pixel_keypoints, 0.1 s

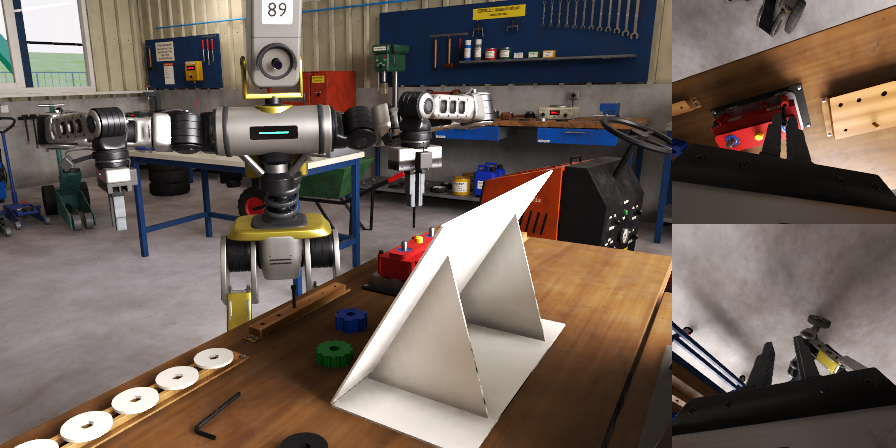R -458 -2 1171, 2 97 24, -53 -19 82, 28. L 176 -52 1242, 2 97 24, 91 -12 40, 9. Base. Camera 412, -2 -97 -25

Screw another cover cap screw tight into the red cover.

R277413500 L578389500581468499573469502 B500500500
